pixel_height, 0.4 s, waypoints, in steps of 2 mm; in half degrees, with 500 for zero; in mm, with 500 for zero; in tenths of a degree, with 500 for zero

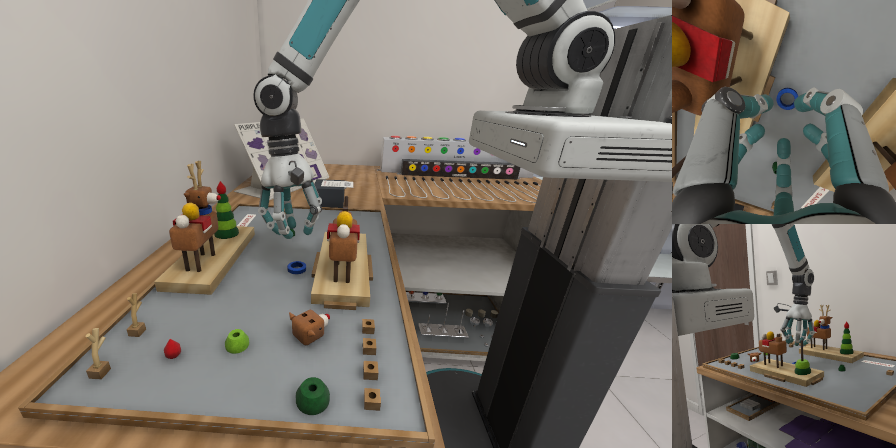R -80 260 601, 12 99 -8, -81 15 56, 50, tips 0 -33 147, 31 -10 147, 19 27 147, -20 27 147, -31 -10 147. Base. Camera 1249, 1 39 92, 100 -3 0

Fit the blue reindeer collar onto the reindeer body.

R295260453500499501501t500501500i500500500m499500500r502499500l501500500 B500500500
